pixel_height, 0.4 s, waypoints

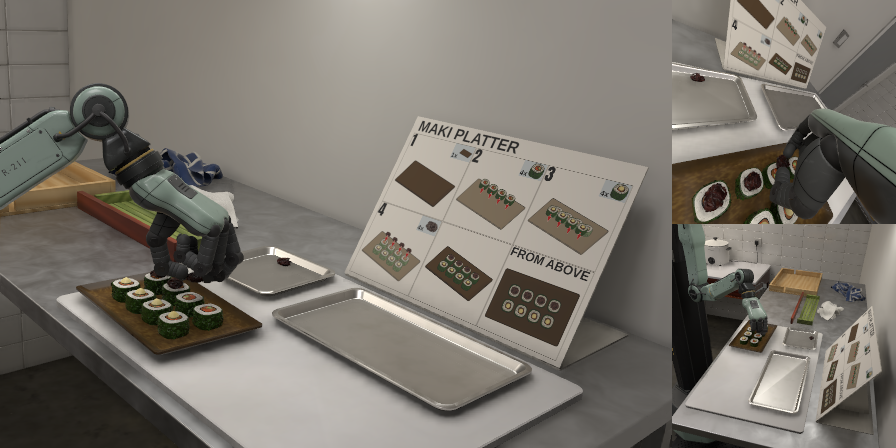R -168 409 1010, 0 100 0, 99 0 -11, 9, tips 22 36 128, 24 75 131, 8 54 79, -13 50 69. Base. Camera 473, 2 29 96, 100 -7 0

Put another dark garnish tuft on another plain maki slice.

R190286061500499500497t500502499i500498498m500500500r500500500 B500500500
